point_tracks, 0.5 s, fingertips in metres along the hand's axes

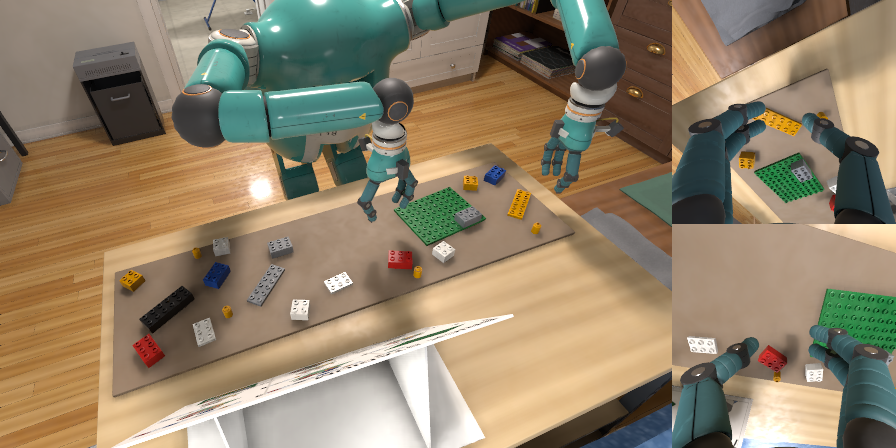R 102 -34 829, 5 71 71, 80 -45 39, 56, tips 0 -37 145, 12 36 146, -12 36 146. L 466 -98 866, 5 72 69, -10 69 -71, 40, tips 0 29 145, 12 -28 146, -12 -28 146. Base. Camera 1436, -5 -71 -70
0: (387.6, 157.8, 0.745)
1: (371.1, 214.5, 0.815)
2: (399.3, 198.2, 0.844)
3 thumb: (0.000, -0.037, 0.145)
4 index: (0.012, 0.036, 0.146)
5 middle: (-0.012, 0.036, 0.146)
10: (575.5, 126.5, 0.783)
11: (559.2, 185.5, 0.844)
12: (551.0, 168.0, 0.887)
13 thumb: (0.000, 0.029, 0.145)
14 index: (0.012, -0.028, 0.146)
15 middle: (-0.012, -0.028, 0.146)
base: (0.000, 0.000, 0.000)

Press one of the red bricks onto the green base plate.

0: (308.9, 170.3, 0.727)
1: (299.8, 228.4, 0.794)
2: (328.7, 208.8, 0.829)
10: (575.4, 126.3, 0.782)
11: (559.1, 185.3, 0.844)
12: (551.0, 167.9, 0.887)
13 thumb: (0.000, 0.029, 0.146)
